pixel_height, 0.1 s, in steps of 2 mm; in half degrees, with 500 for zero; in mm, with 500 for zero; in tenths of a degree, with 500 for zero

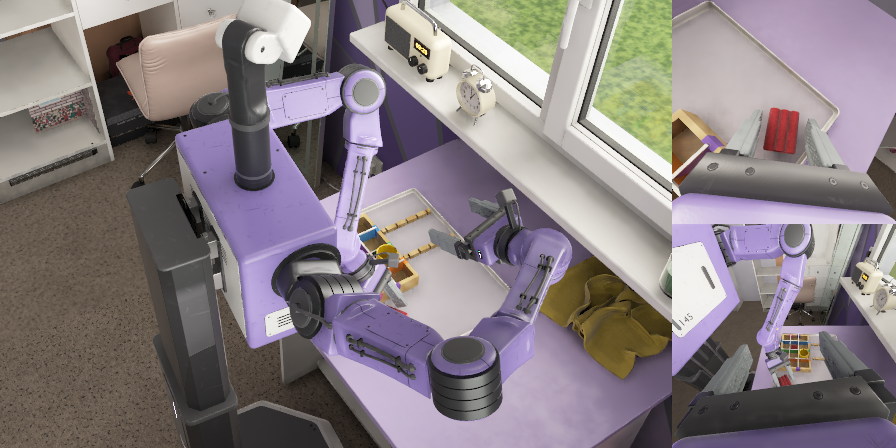R 233 1091 1029, -58 37 73, 75 -11 65, 94. L 149 1476 1110, 58 77 -28, -43 0 -90, 59. Base. Camera 2276, 1 73 68, 100 -1 0

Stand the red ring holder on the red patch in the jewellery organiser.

R455221593 L393312400500500500460 B500500500
